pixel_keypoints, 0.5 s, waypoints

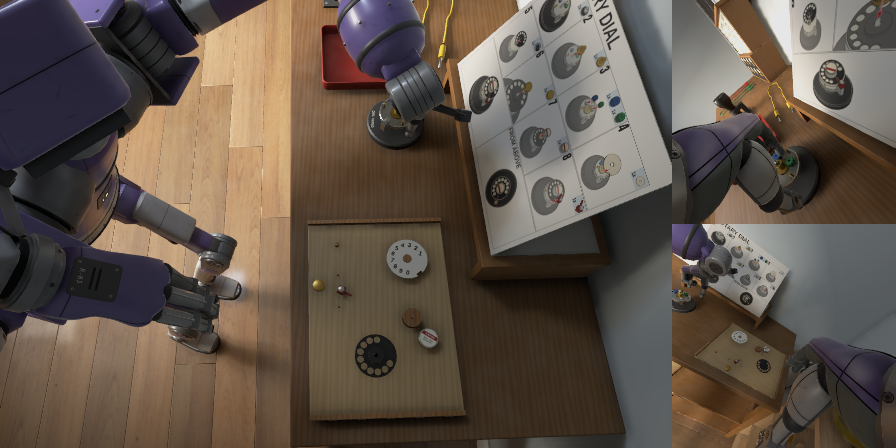R -199 85 536, -2 40 92, 100 5 0, 96, tips 15 -12 123, 21 106 124, 4 106 125, -13 107 122. L 148 -208 927, -2 39 92, -20 90 -39, 37, tips 15 -11 125, 15 -83 125, 6 -43 74, -10 -40 66. Base. Camera 1732, 2 -40 -92

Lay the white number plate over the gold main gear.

R279561500t500500500 L588354455559426461591393459t500515500i500486500m500499500r500500500 B500500500
